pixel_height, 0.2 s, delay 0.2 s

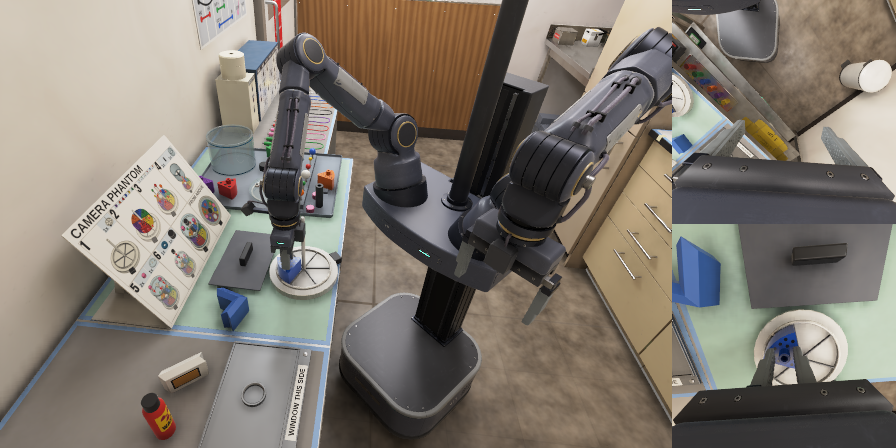R -95 683 687, 0 100 0, 11 0 99, 26. L 263 451 398, 0 100 0, 64 0 -77, 110. Base. Camera 758, 2 63 77, 100 -4 0

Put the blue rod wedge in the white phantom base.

R286254091500504500500 L493290307500500500500
